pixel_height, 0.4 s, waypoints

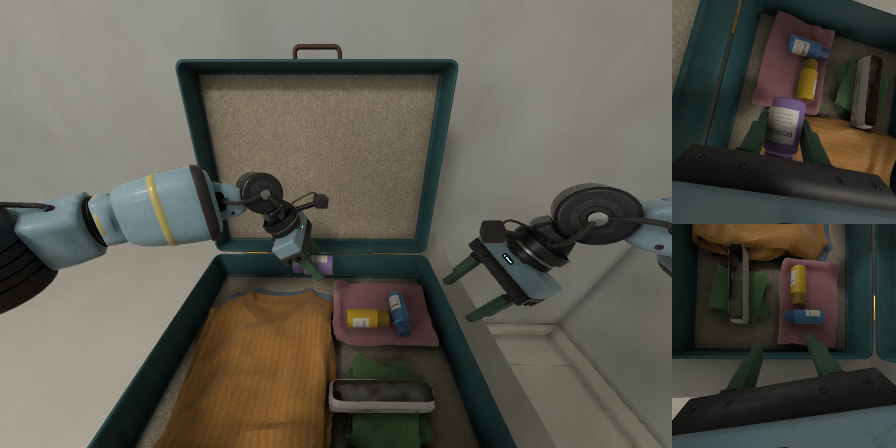R 225 332 256, -44 89 8, -21 -19 96, 60. L -38 360 357, 47 88 0, 0 0 -100, 41. Base. Head 0 34. Camera 521, 0 56 83, 100 0 0

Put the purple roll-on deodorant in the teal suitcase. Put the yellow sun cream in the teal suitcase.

R504300202511488494504 L335271137500500500494 B500500500
